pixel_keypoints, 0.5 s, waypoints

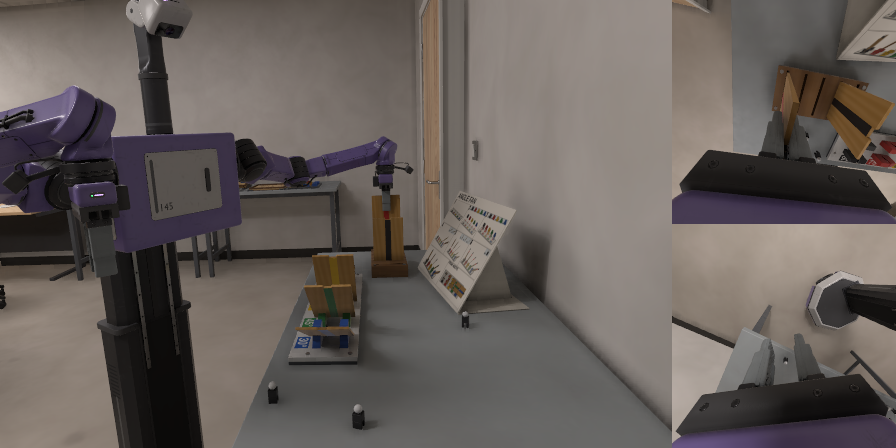R -344 60 684, 5 98 19, -58 -13 81, 30. L 184 -62 1689, 5 98 19, -8 20 -98, 9. Base. Camera 472, -5 -98 -19

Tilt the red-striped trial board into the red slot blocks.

R256439500 L548413496549462500549460493 B500500500
